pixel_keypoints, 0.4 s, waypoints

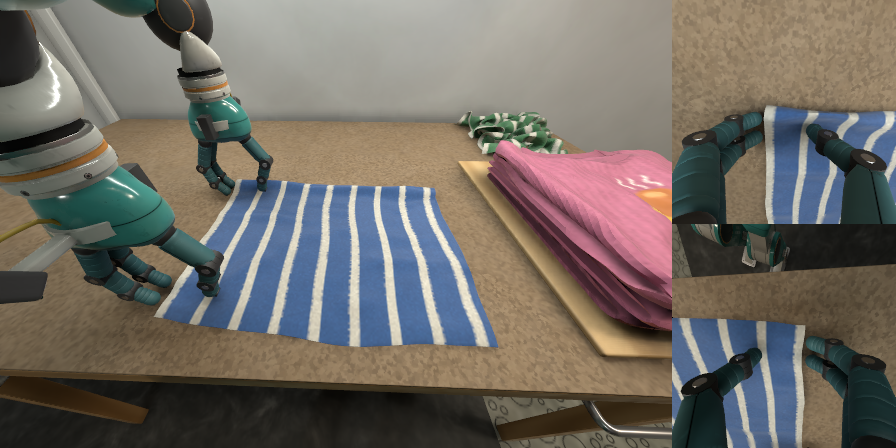R -180 72 260, 5 73 69, -100 1 6, 48, tips 0 -33 146, 12 32 146, -12 32 147. L -173 -75 422, 5 73 69, 100 0 -7, 48, tips 0 33 146, 12 -32 146, -12 -32 146. Base. Head 26 43. Camera 1051, 0 -73 -68

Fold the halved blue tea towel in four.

R269475511376593507317593508t500499500i500500500m500500500 L382341504427440503389440504t500500500i500500500m500500500 B500500500
